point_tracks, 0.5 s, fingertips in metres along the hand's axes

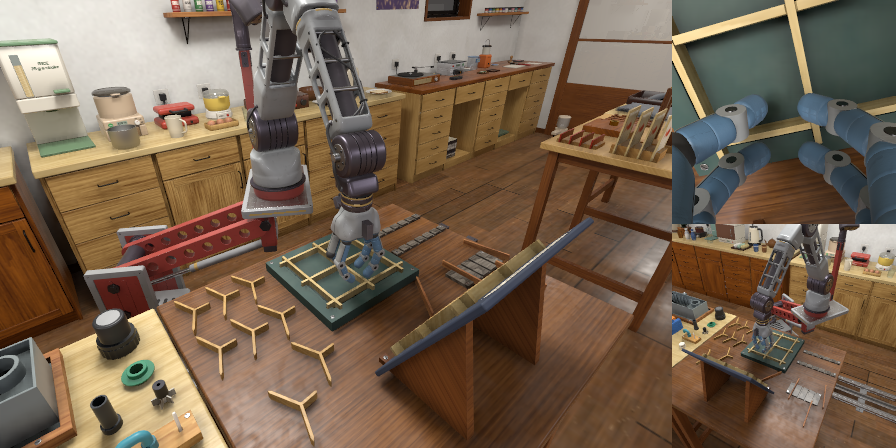R 40 94 761, 0 87 50, 90 -23 38, 19, tips 19 -18 147, 18 17 147, -18 18 146, -18 -18 147. Base. Camera 1335, -2 -86 -50
0: (355.2, 218.1, 0.700)
1: (345.7, 270.4, 0.753)
2: (361.8, 265.4, 0.768)
3 thumb: (0.019, -0.018, 0.147)
4 index: (0.018, 0.017, 0.147)
5 middle: (-0.018, 0.018, 0.146)
6 ring: (-0.018, -0.018, 0.147)
base: (0.000, 0.000, 0.000)

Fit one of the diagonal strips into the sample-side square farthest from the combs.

0: (416.7, 226.0, 0.689)
1: (402.0, 276.8, 0.747)
2: (420.3, 274.6, 0.752)
